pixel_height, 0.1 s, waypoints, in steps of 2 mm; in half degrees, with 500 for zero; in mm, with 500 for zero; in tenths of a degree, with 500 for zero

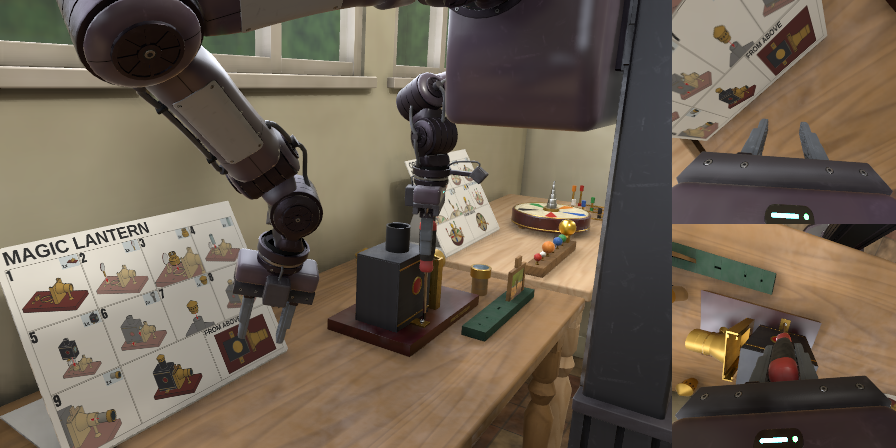R 180 304 1029, 0 100 2, -28 2 -96, 29. L -101 358 756, -24 95 21, 96 21 17, 44. Base. Camera 1292, 0 25 97, 100 -2 0

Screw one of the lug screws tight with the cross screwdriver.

R426243495499501500471 L261329467 B500500500
